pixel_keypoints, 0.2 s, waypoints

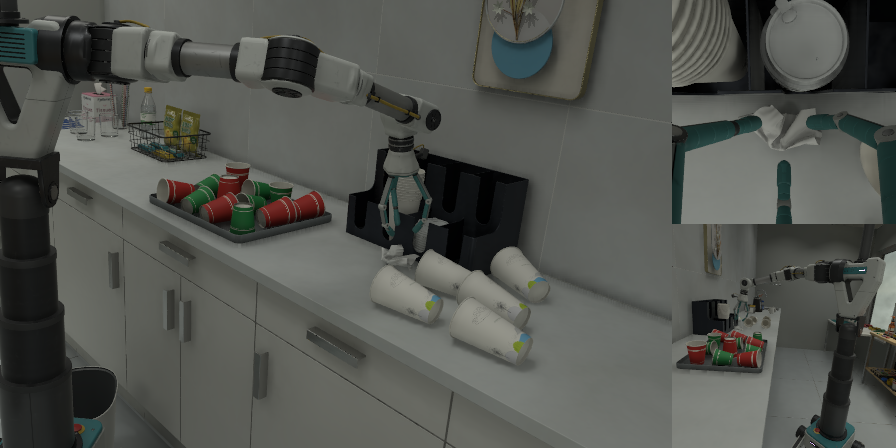R 162 8 1605, 5 91 42, 21 40 -89, 54, tips 0 -33 199, 29 16 200, -29 17 200. Base. Camera 1486, 8 -95 -31

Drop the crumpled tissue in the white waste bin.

R562453506559511504567528508t500500500i500500500m500500500 B500500500
